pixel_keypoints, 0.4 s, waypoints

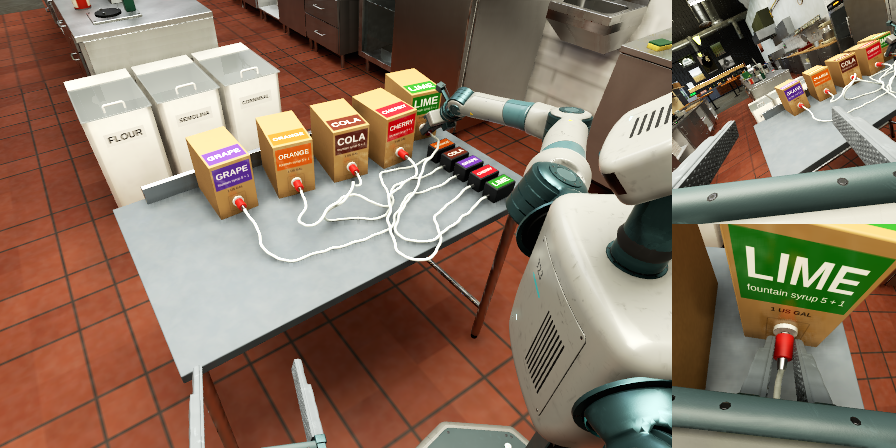R 334 -342 1612, -21 13 97, 92 -30 24, 24. L -121 211 622, -26 -58 77, 94 4 35, 128. Base. Camera 881, -2 -75 -67

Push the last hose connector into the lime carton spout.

R610338513585356504592357507 L424847500 B500500500
